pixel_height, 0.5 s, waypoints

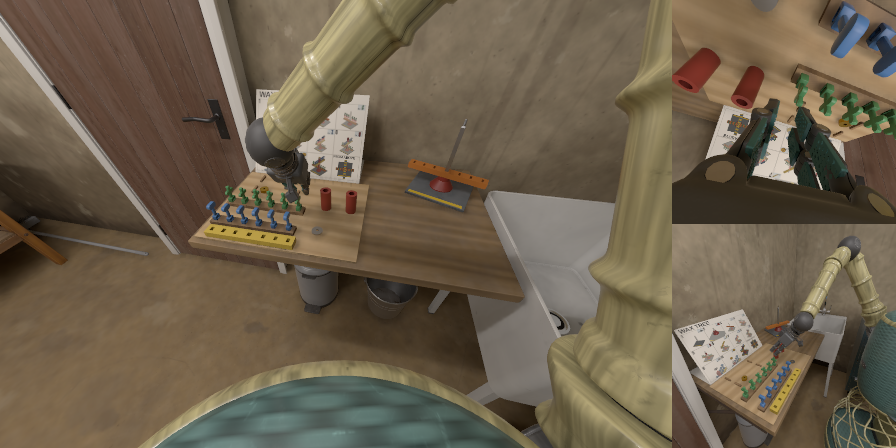R -102 358 537, 8 79 61, -99 0 13, 24. Base. Camera 477, 0 69 72, 100 0 0

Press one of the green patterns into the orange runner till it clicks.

R293185115506508500500 B500500500
